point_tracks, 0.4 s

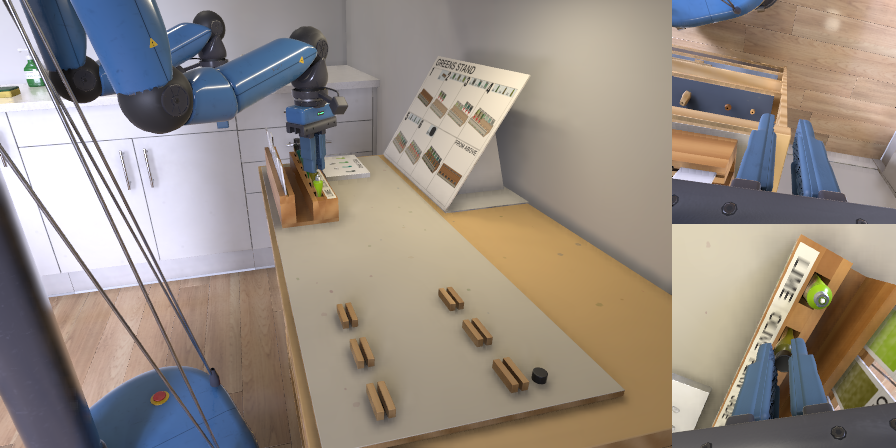R -45 -122 924, 3 90 43, -65 35 -68, 15. L -292 -262 1159, 4 91 42, -22 -40 89, 19. Base. Camera 387, -3 -90 -43
0: (309.8, 104.3, 0.872)
1: (319.0, 161.5, 0.936)
2: (307.4, 165.9, 0.912)
10: (214.7, 72.5, 1.109)
11: (221.8, 119.8, 1.176)
12: (221.8, 122.8, 1.142)
base: (0.000, 0.000, 0.000)

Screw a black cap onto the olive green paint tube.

0: (309.1, 105.5, 0.873)
1: (317.3, 164.7, 0.924)
2: (307.7, 164.7, 0.926)
10: (214.9, 72.5, 1.109)
11: (222.0, 119.8, 1.177)
12: (221.9, 122.8, 1.142)
